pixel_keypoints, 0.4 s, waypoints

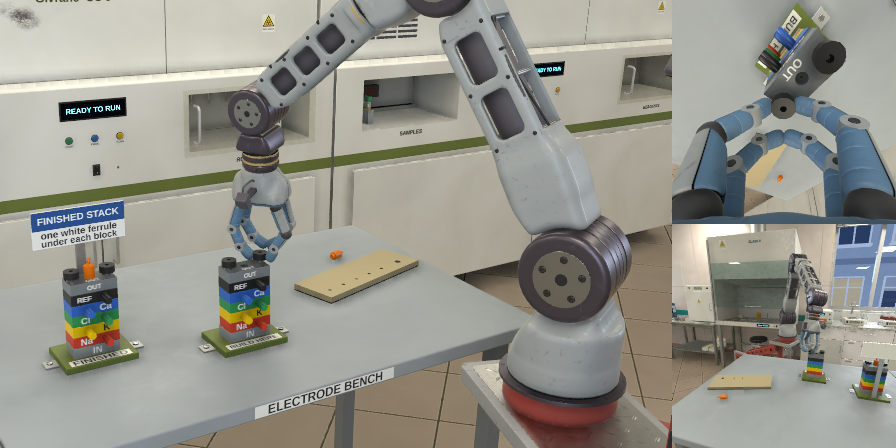R -123 40 1552, -1 90 45, -96 -13 24, 19, tips 18 -18 146, 18 17 146, -18 6 142, -18 -6 142. Base. Camera 699, 3 -95 -32

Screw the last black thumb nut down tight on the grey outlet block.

R424438499435541490430534497t500515494i500480492m500494496r500506497 B500500500
